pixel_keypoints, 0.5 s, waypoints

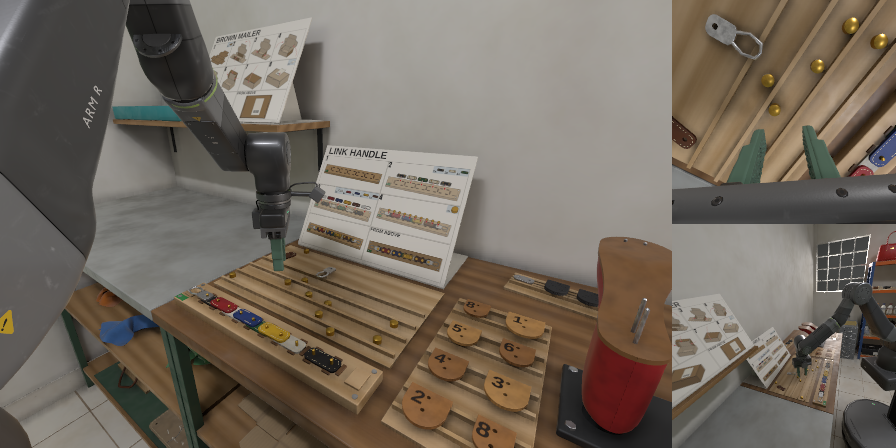R -119 76 690, 2 94 35, 5 34 -94, 36. Base. Camera 381, -1 -94 -35

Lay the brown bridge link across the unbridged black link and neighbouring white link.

R444458677442522656453532679 B500500500
